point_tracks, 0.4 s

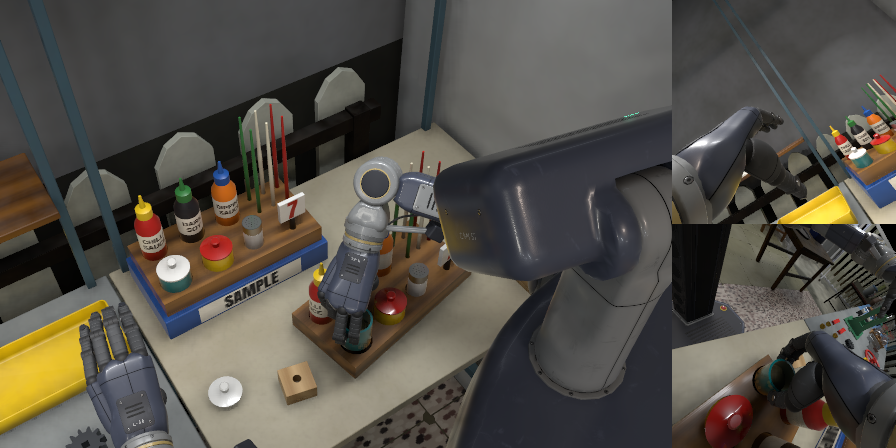R 29 156 1174, -3 65 76, -36 70 -62, 44, tips 15 12 124, 24 71 126, 6 72 125, -10 42 56, -22 42 51. L -256 163 946, -35 -26 90, 20 92 35, 96, tips 15 12 123, 21 -106 124, 4 -106 125, -13 -107 122, -28 -104 102. Base. Camera 1070, 0 -66 -75
0: (357.6, 276.6, 1.083)
1: (360.9, 306.7, 1.194)
2: (346.6, 338.8, 1.154)
3: (0.015, 0.012, 0.124)
4: (0.024, 0.071, 0.126)
5: (0.006, 0.072, 0.125)
6: (-0.010, 0.042, 0.056)
7: (-0.022, 0.042, 0.051)
10: (142.7, 396.9, 0.838)
11: (144.7, 390.6, 0.966)
12: (117.9, 311.6, 0.926)
13: (0.015, 0.012, 0.123)
14: (0.021, -0.106, 0.124)
15: (0.004, -0.106, 0.125)
16: (-0.013, -0.107, 0.122)
17: (-0.028, -0.104, 0.102)
base: (0.000, 0.000, 0.000)

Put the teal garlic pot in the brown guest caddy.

0: (357.2, 285.4, 1.098)
1: (358.8, 317.8, 1.204)
2: (347.9, 342.4, 1.174)
3: (0.017, 0.035, 0.120)
4: (0.023, 0.058, 0.123)
5: (0.005, 0.061, 0.122)
10: (142.8, 396.8, 0.838)
11: (144.8, 390.5, 0.966)
12: (118.0, 311.5, 0.926)
